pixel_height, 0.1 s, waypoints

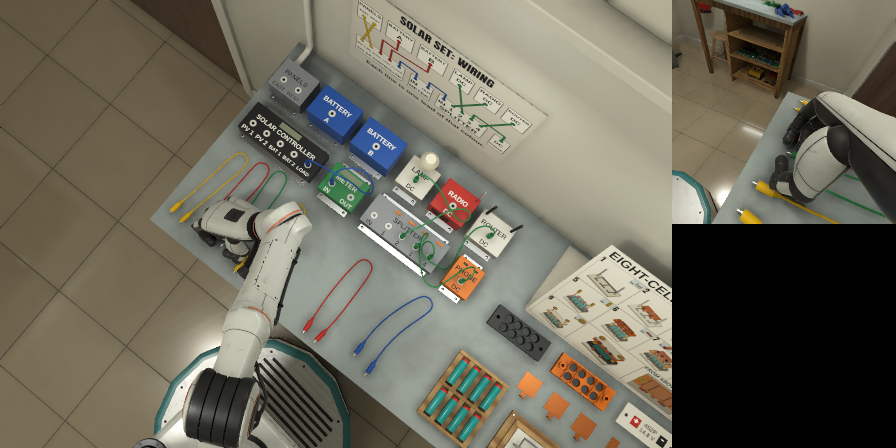R -266 1403 170, -21 93 -31, -82 0 58, 9, tips 24 45 155, 25 90 157, 9 61 105, -14 57 93, -30 56 85. Base. Camera 1404, 1 99 16, 100 -1 0

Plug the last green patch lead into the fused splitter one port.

R221246000501500500499t499500500i500500500m500500500r500500500l500500500 B500500500
